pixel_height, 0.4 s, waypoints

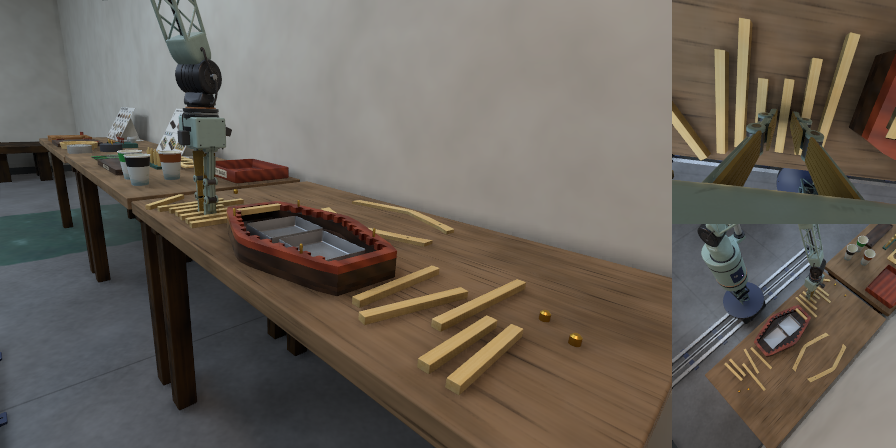R -354 276 1056, 0 100 0, 66 0 -75, 28. Camera 307, 1 29 96, 100 -4 0

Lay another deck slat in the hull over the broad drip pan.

R206204032500500500472
